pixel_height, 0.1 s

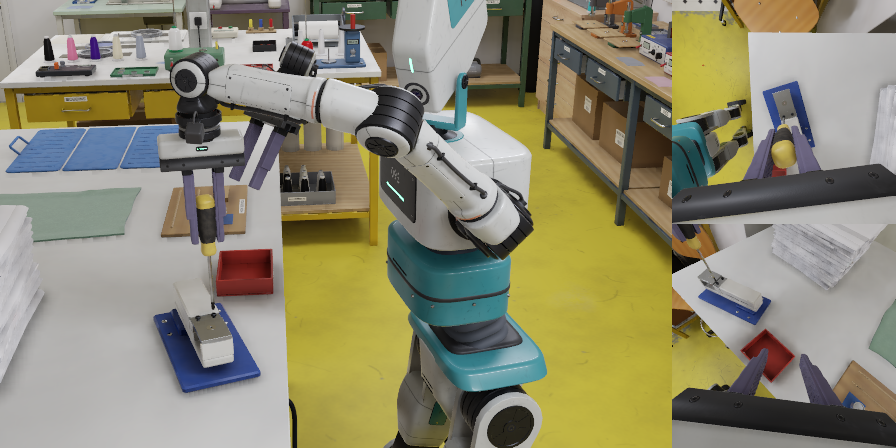R -188 596 1631, -41 84 -35, -64 0 76, 59. L -215 560 1277, 0 100 0, -98 0 -22, 29. Base. Camera 791, -1 39 92, 100 1 0

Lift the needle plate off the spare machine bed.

R239191187500479500504 L206225246500505500481 B500500500
